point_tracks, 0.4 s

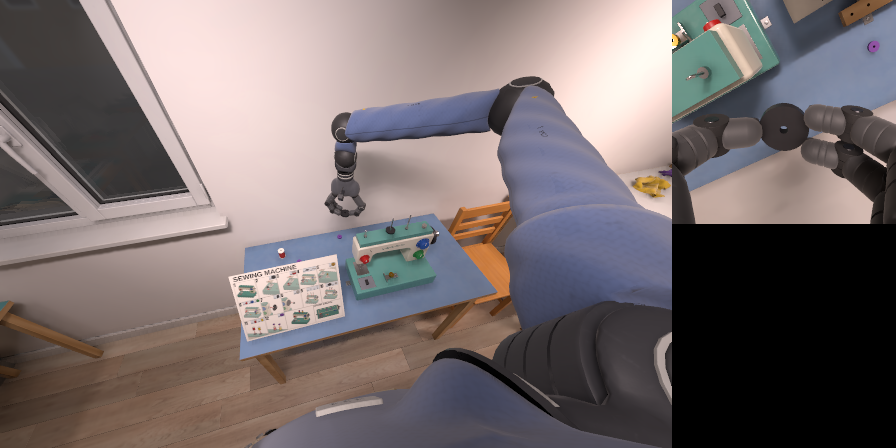R 38 -46 948, 2 70 71, -95 -21 23, 31, tips 0 -29 159, 15 25 160, -15 25 160. Base. Head -20 45. Camera 1742, 0 -70 -71
0: (344.3, 189.1, 0.863)
1: (349.9, 213.2, 0.942)
2: (338.3, 210.9, 0.954)
3: (0.000, -0.029, 0.159)
4: (0.015, 0.025, 0.160)
5: (-0.015, 0.025, 0.160)
base: (0.000, 0.000, 0.000)
head: (-0.349, 0.785)

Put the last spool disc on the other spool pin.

0: (377.2, 182.1, 0.847)
1: (378.4, 207.5, 0.926)
2: (370.2, 204.9, 0.939)
3: (0.000, -0.023, 0.156)
4: (0.015, 0.020, 0.159)
5: (-0.015, 0.020, 0.158)
